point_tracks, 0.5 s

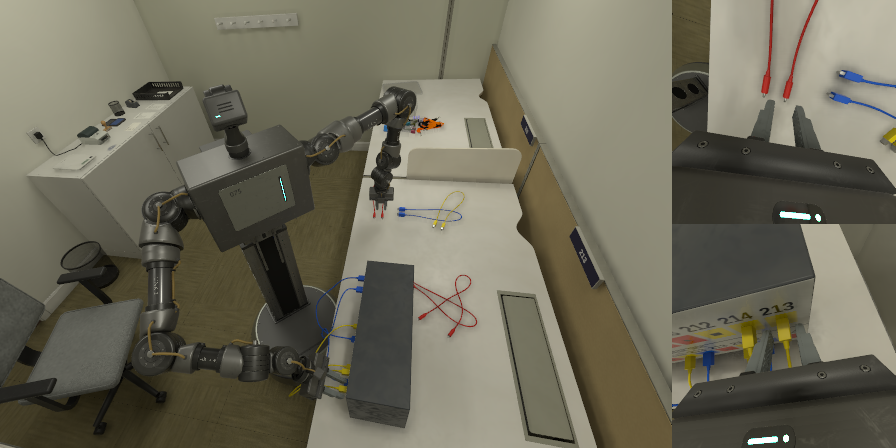R 13 480 921, 76 54 35, -19 71 -68, 32. L 221 -82 1533, 10 61 79, 99 3 -15, 27. Base. Camera 1127, -9 -70 -71
0: (307.0, 371.6, 0.879)
1: (341.1, 377.8, 0.938)
2: (337.9, 396.6, 0.903)
10: (380.6, 189.1, 1.439)
11: (385.2, 206.3, 1.530)
12: (375.5, 206.2, 1.537)
base: (0.000, 0.000, 0.000)

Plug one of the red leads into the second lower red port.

0: (305.7, 371.8, 0.879)
1: (340.1, 377.6, 0.939)
2: (336.8, 397.1, 0.903)
10: (380.4, 189.2, 1.438)
11: (385.1, 206.4, 1.528)
12: (375.4, 206.2, 1.535)
base: (0.000, 0.000, -0.002)
